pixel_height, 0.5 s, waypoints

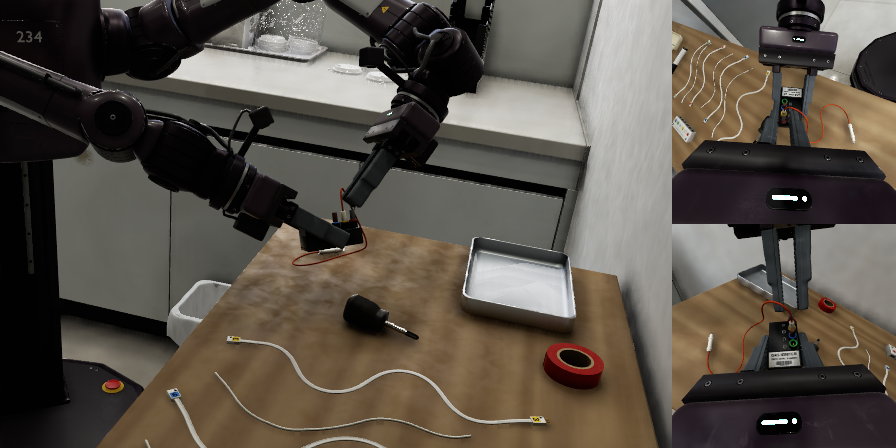R 34 373 821, 91 42 5, 23 -37 -90, 40. L 58 322 834, -50 74 -44, -22 38 90, 15. Camera 454, 4 40 92, 99 -10 0

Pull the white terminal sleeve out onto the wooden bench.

R331235081500500500490 L343203123500500499500
